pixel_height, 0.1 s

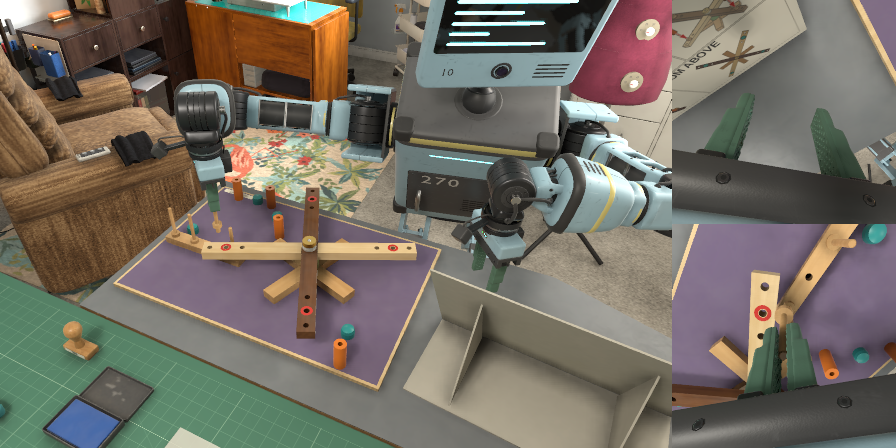R -246 617 842, -1 100 0, -36 -1 93, 7. L 292 668 689, 0 100 1, -23 -1 97, 51. Base. Camera 798, 1 62 78, 100 -1 0

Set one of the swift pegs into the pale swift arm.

R218205191500493500493 L484274130 B500500500
